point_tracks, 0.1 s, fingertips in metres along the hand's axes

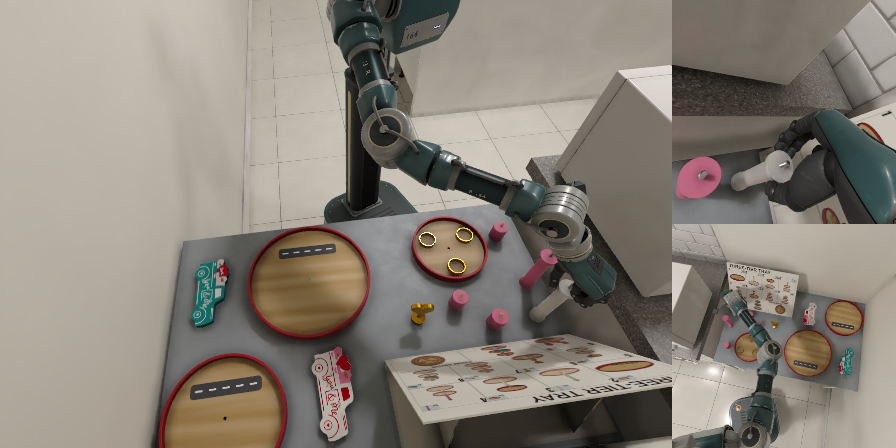R 466 130 715, 3 58 81, 85 42 -33, 34, tips 15 19 125, 24 69 126, 6 67 126, -10 40 66, -21 39 59. Base. Camera 1579, -3 -58 -81
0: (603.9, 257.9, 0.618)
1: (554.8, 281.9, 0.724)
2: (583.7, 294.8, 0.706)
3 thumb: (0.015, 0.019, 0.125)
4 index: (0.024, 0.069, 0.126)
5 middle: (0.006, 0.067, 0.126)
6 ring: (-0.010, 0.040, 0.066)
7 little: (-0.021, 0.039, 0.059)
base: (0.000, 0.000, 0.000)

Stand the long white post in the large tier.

0: (603.9, 258.1, 0.617)
1: (559.0, 283.9, 0.721)
2: (579.3, 293.0, 0.709)
3 thumb: (0.016, 0.030, 0.123)
4 index: (0.023, 0.065, 0.125)
5 middle: (0.006, 0.066, 0.125)
6 ring: (-0.010, 0.040, 0.063)
7 little: (-0.020, 0.039, 0.056)
